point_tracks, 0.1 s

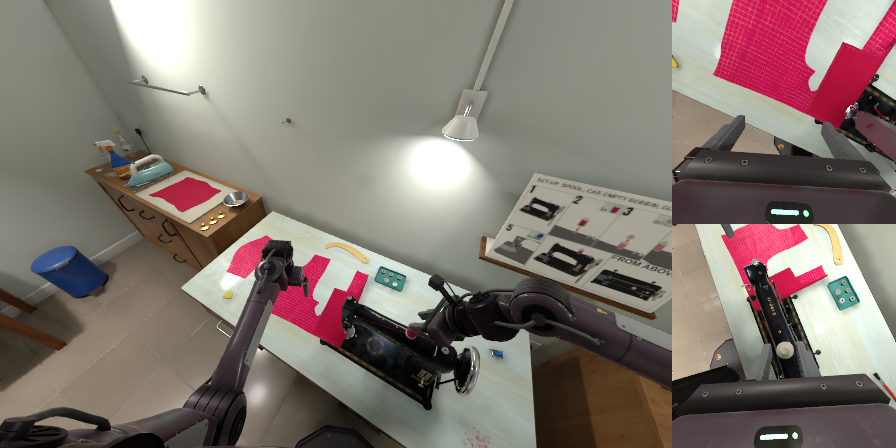R 216 254 582, -32 42 85, 72 -48 50, 34. L -161 232 772, 0 73 68, 99 7 -8, 110. Base. Camera 1661, 0 -73 -68
0: (453.3, 317.8, 0.480)
1: (412.2, 328.0, 0.569)
2: (423.3, 313.4, 0.596)
10: (282.6, 269.7, 0.690)
11: (306.7, 292.0, 0.767)
12: (269.8, 288.4, 0.777)
base: (0.000, 0.000, 0.000)

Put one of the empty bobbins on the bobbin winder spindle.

0: (453.6, 318.0, 0.480)
1: (412.4, 328.2, 0.568)
2: (423.6, 313.6, 0.596)
10: (282.7, 269.7, 0.689)
11: (306.9, 292.0, 0.766)
12: (269.9, 288.5, 0.776)
base: (0.001, 0.001, 0.008)
